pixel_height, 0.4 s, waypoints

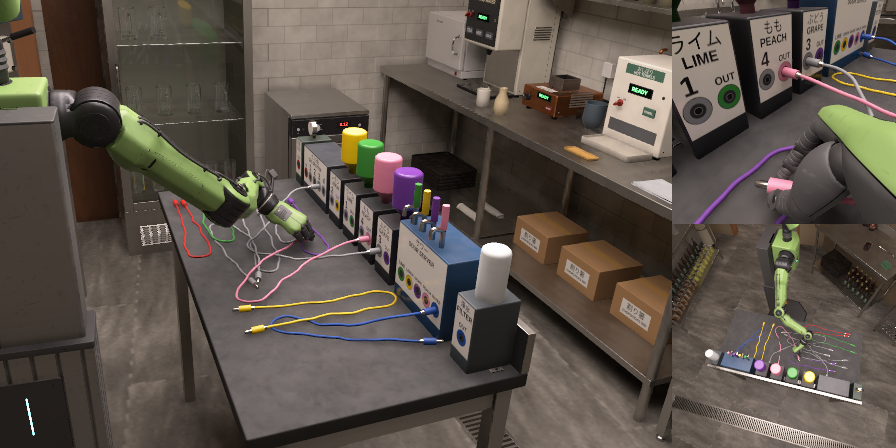R -51 820 1661, 41 82 40, 72 -1 -70, 3, tips 15 33 124, 16 58 125, 6 44 65, -10 42 57. Base. Camera 845, 2 42 91, 100 -4 0

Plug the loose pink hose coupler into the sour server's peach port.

R305225057498501496497t501509498i501492498m500501498r500501499 B500500500
